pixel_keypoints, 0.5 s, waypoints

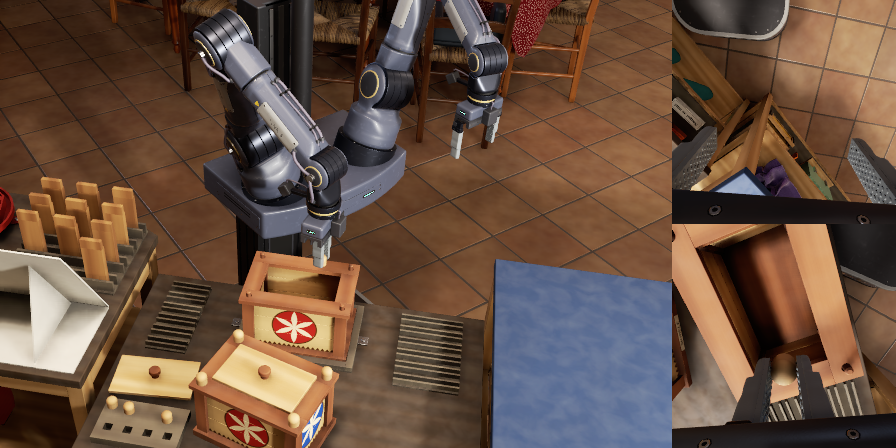R -30 69 1733, -4 79 61, 40 -55 73, 20. L 327 -189 1994, -5 78 62, 77 -36 52, 110. Base. Camera 1350, 4 -79 -62

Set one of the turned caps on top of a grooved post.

R517480537514550540517542531 L643315500653368500616393500 B500500501
